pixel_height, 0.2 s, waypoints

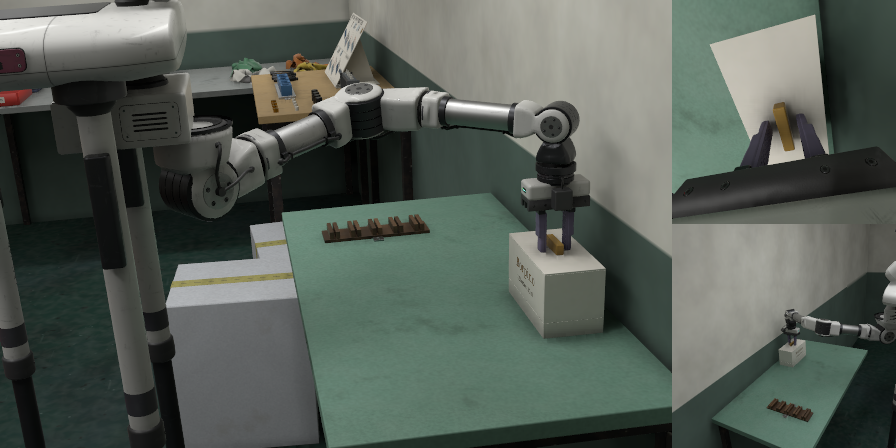R 360 574 1483, 0 100 0, 99 0 10, 34. Base. Camera 708, -2 33 95, 100 6 0

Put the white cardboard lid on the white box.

R553235148 B500500500
